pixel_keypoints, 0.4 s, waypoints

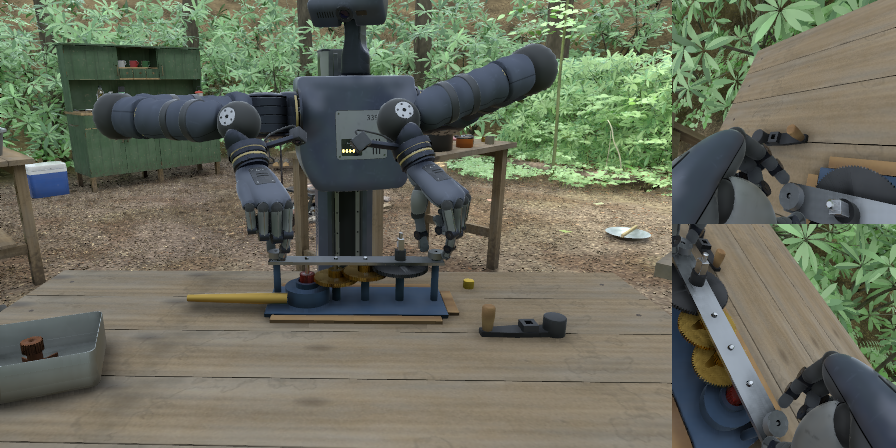R -97 40 824, 1 96 27, 49 23 -84, 18, tips 15 24 124, 15 70 125, 6 43 74, -10 40 66, -22 39 60. L 160 38 816, 1 96 28, -62 -21 76, 17, tips 15 -24 124, 15 -70 126, 6 -43 74, -10 -40 65, -21 -41 58. Base. Camera 360, -1 -96 -27

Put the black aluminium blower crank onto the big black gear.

R419378476419486481429496474t500496500i500504500m500500500r500500499l500500500 L618409469605517475624528465t500504500i499496500m500500500r500499500l500501501 B500500500
